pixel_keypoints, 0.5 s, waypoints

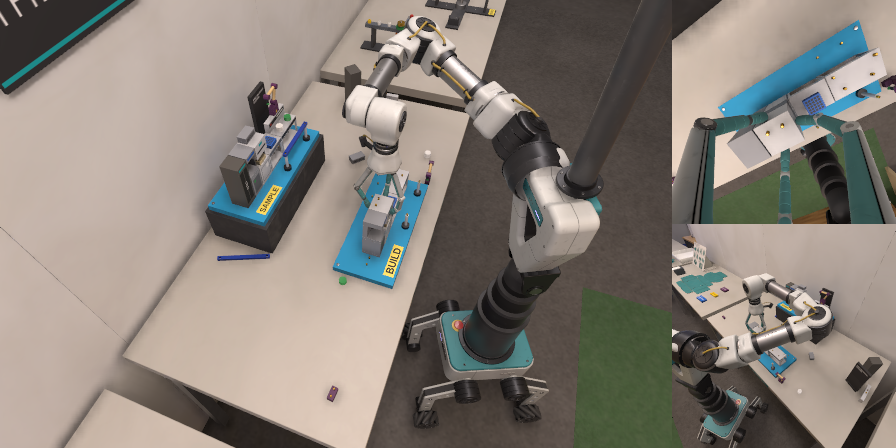R 126 -59 1196, 3 62 79, 99 -14 7, 53, tips 0 -35 199, 21 14 199, -32 21 200. Base. Camera 1084, -3 -60 -80

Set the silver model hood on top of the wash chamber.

R544404453524457456560450457t500490500i516508500m492503500 B500500500
